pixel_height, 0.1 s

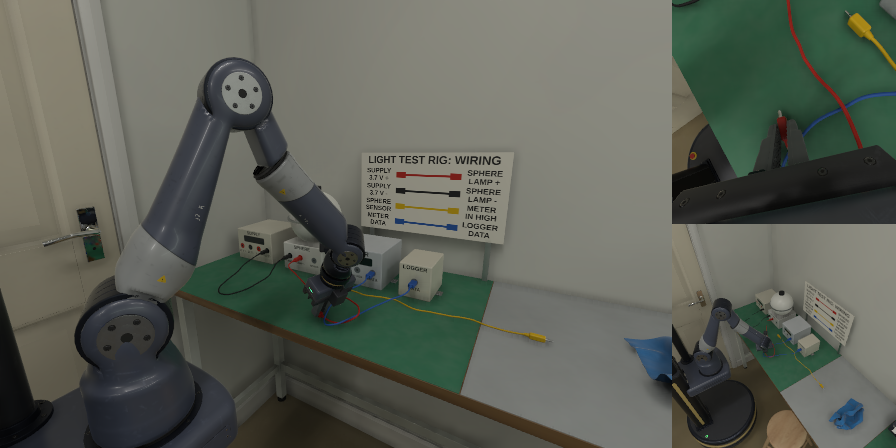R -48 393 701, -30 86 40, 78 -2 63, 11. Base. Camera 412, 0 24 97, 100 2 0

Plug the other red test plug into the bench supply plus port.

R318308020500500500489
